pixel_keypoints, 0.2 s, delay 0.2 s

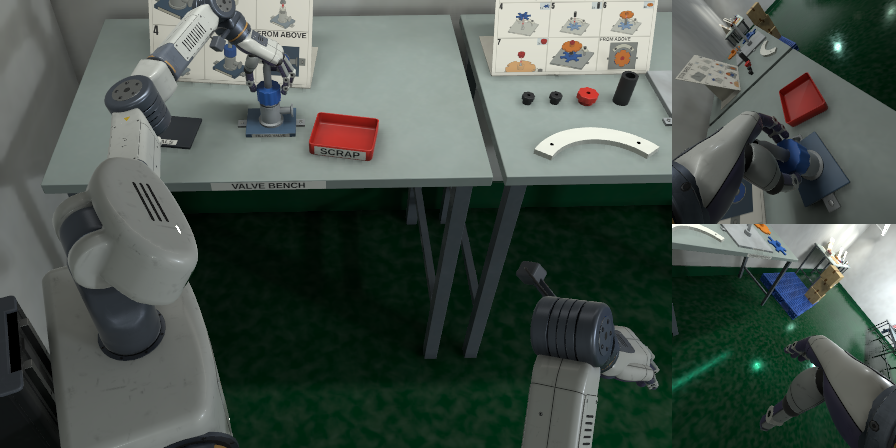R 348 209 906, 0 67 74, 93 -27 25, 96, tips 15 -12 123, 21 106 124, 4 106 125, -13 107 122, -28 104 102. L -156 -319 1557, 0 67 74, -100 -2 2, 57, tips 15 -11 125, 24 -82 126, 6 -82 125, -10 -40 66, -21 -39 59. Base. Camera 1046, 0 -67 -74

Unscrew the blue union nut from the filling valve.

R782655499 L428228500417295499447294501t500493500i499507500m500507500r500499500l500500500 B500500500
